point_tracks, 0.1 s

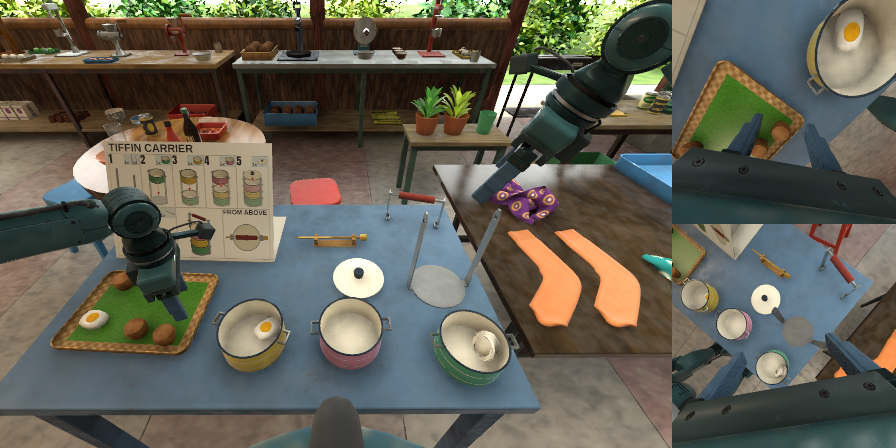R 250 -73 453, -31 55 78, 63 -49 60, 110. L -297 144 549, 0 77 63, 38 59 -71, 58. Base. Head 0 40. Camera 1385, 0 -77 -64
0: (565.2, 111.7, 0.359)
1: (480.7, 194.6, 0.414)
2: (505.6, 161.6, 0.492)
10: (154.3, 254.4, 0.473)
11: (178.9, 315.6, 0.521)
12: (179.2, 283.6, 0.577)
base: (0.000, 0.000, 0.000)
head: (0.001, 0.698)

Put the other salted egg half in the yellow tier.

0: (565.0, 111.9, 0.360)
1: (480.7, 194.7, 0.414)
2: (505.6, 161.7, 0.492)
10: (124.2, 254.0, 0.476)
11: (148.9, 315.4, 0.523)
12: (156.6, 282.5, 0.581)
head: (0.003, 0.698)
